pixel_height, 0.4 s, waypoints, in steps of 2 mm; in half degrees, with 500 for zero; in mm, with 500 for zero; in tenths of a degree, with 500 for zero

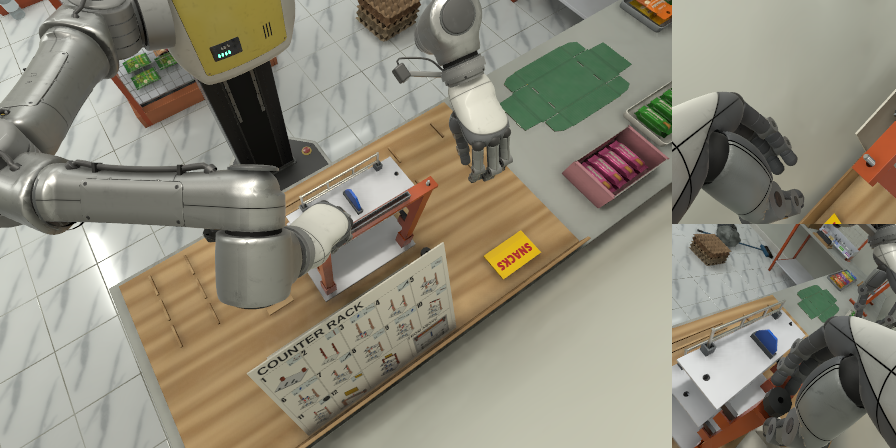R -37 567 198, 1 100 0, 61 -1 79, 32, tips 15 26 134, 26 75 136, 7 75 135, -11 44 71. L 226 549 335, 23 95 -20, -32 27 91, 24, tips 15 -30 134, 25 -70 135, 7 -70 136, -12 -71 132. Base. Camera 1701, -2 92 38, 100 2 0

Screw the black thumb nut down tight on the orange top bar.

R321243567500407501501t500500500r500500500 L471165576t500500500i500500500m500500500 B500500500
